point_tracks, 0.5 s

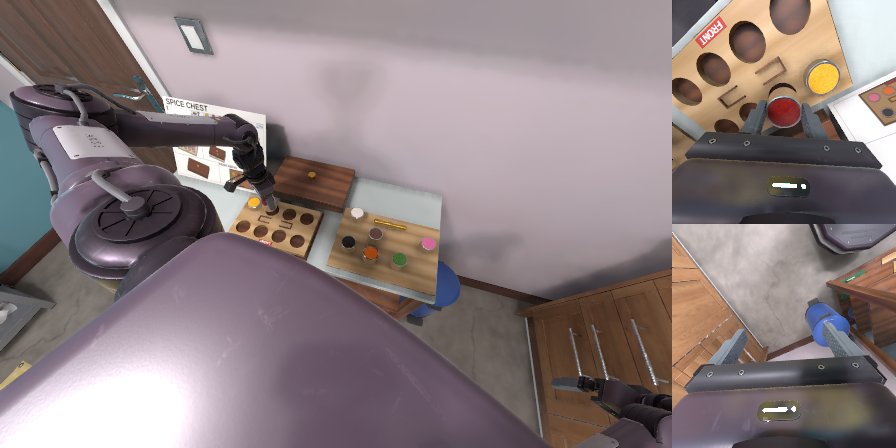R 549 395 487, 0 52 85, -77 -55 34, 110. L -244 -81 803, 0 52 85, -60 -68 41, 49. Base. Head 40 58. Camera 726, 0 -52 -85
0: (654.8, 416.1, 0.385)
1: (623.5, 430.0, 0.465)
2: (554.9, 381.0, 0.509)
10: (257.0, 177.0, 0.700)
11: (262.4, 194.2, 0.817)
12: (271.5, 206.6, 0.788)
base: (0.000, 0.000, 0.000)
head: (0.697, 1.021)

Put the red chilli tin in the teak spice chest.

0: (654.8, 416.0, 0.385)
1: (623.5, 430.0, 0.466)
2: (555.0, 380.9, 0.509)
10: (258.2, 179.7, 0.710)
11: (263.9, 196.9, 0.825)
12: (271.8, 207.8, 0.800)
